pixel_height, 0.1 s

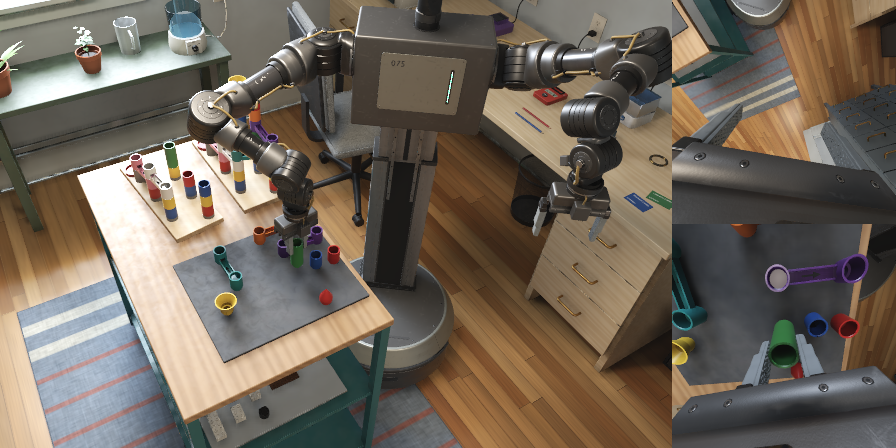R -69 1248 1148, 0 100 -1, 79 1 61, 34. L 527 949 932, 0 100 -1, 99 0 -11, 110. Base. Camera 1368, 2 71 70, 100 -3 0

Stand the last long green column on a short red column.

R289228155501500500466 L564231419500500500500 B500500500
